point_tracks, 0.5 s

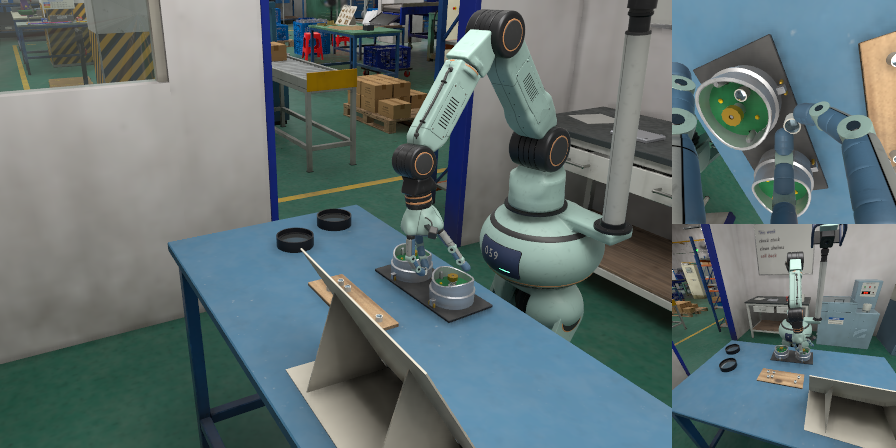R 210 98 1382, 16 93 33, -92 2 40, 66, tips 0 -89 145, 16 9 148, -14 8 148. Base. Camera 749, 0 -92 -39
0: (420.0, 216.9, 1.343)
1: (444.6, 265.7, 1.365)
2: (408.1, 265.4, 1.399)
3: (0.000, -0.089, 0.145)
4: (0.016, 0.009, 0.148)
5: (-0.014, 0.008, 0.148)
base: (0.000, 0.000, 0.000)

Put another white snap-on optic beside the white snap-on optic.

0: (457.4, 217.2, 1.367)
1: (481.0, 264.3, 1.392)
2: (445.3, 265.0, 1.423)
4: (0.014, 0.009, 0.146)
5: (-0.011, 0.008, 0.147)
